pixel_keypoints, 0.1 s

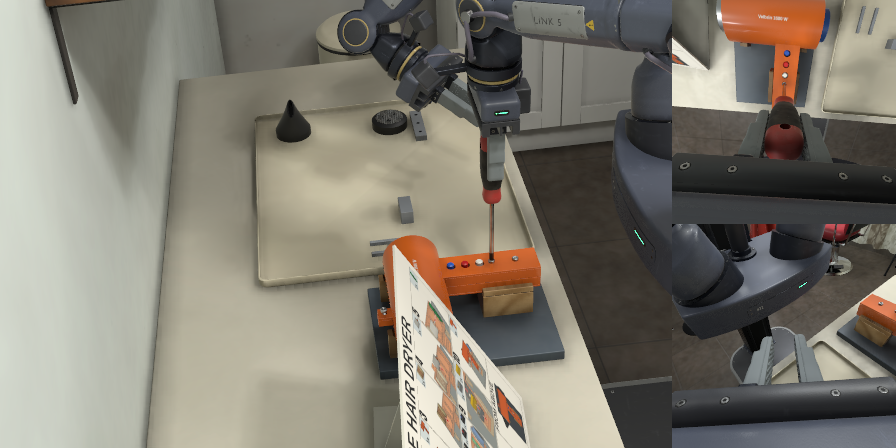R 220 -169 1705, 79 58 -18, -54 53 -65, 22. L 203 -80 1457, 7 81 58, -7 -58 81, 31. Base. Camera 1810, -9 -81 -58

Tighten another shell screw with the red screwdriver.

R579267500648323500636342500 L654282498652398490656410507 B500500500
